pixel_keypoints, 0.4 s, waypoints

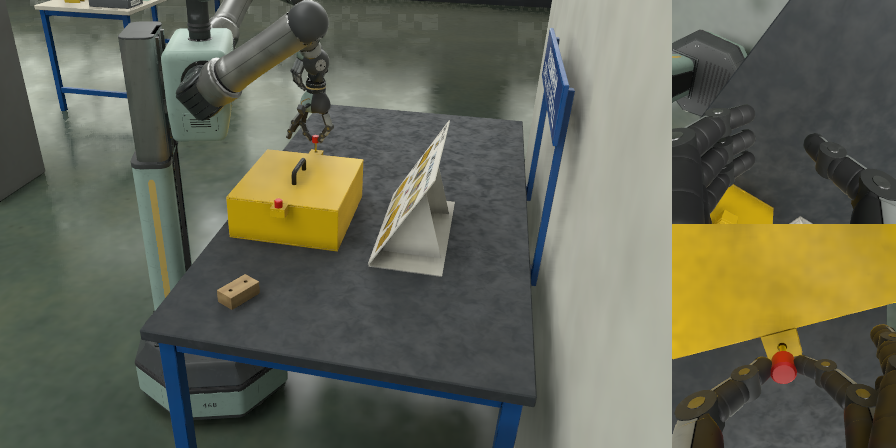R -64 -269 1960, -3 86 52, -91 -23 33, 16, tips 0 -18 144, 23 78 145, 0 15 146, -23 87 141. L -88 -492 2224, 0 88 48, 91 -20 36, 41, tips 0 26 145, 23 -33 146, 0 -32 147, -23 -33 147. Base. Camera 912, 1 -87 -49

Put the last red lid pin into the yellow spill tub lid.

R479316501482372503475370500t500513495i500500500m500482492r500500500 L473237500483287501465290499t500499500i500500500m500500500r500500500 B500500501
